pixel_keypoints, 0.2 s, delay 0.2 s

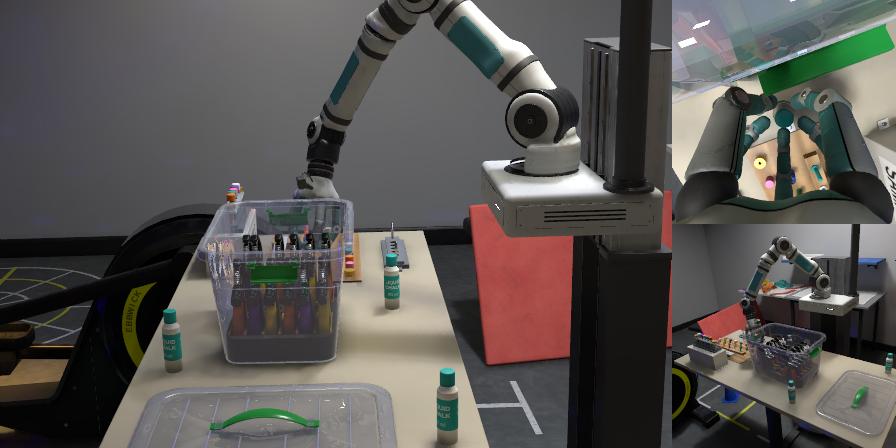R -59 44 2181, -15 98 -14, -28 10 95, 37, tips 0 -26 147, 25 -8 147, 15 21 147, -16 22 146, -25 -8 147. Base. Camera 718, -3 -97 -26

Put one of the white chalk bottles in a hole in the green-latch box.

R481449500475527503470530497t500508500i491503500m495493500r505494500l509503500 B500500500
